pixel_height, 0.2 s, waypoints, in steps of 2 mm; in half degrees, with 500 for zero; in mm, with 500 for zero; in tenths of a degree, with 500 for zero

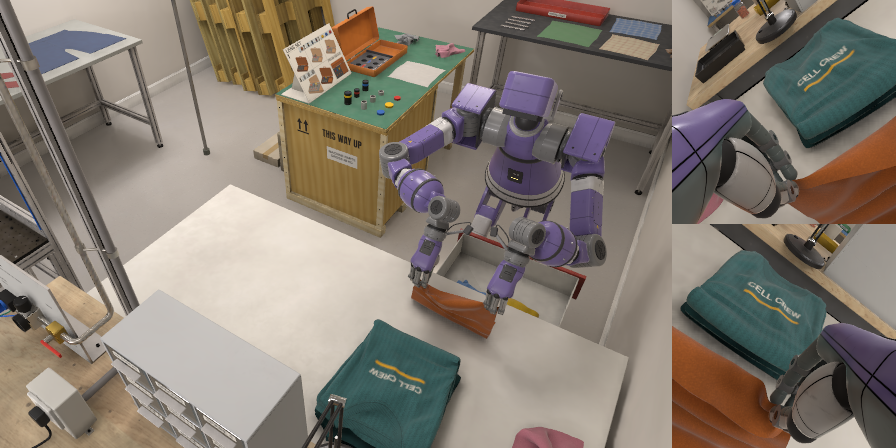R 241 1120 997, -1 100 -1, -56 -1 -83, 0, tips 16 41 123, 22 56 125, 4 56 124, -12 52 121. L 408 1093 886, 0 100 -1, 56 1 83, 0, tips 16 -42 122, 21 -57 125, 4 -55 124, -12 -52 122. Base. Camera 2067, -1 67 75, 100 2 0

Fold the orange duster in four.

R420290462501500498501t501511496i499491497m500498499r500500500 L487314476502500499500t501489496i499508497m499501499r500500500 B500500500
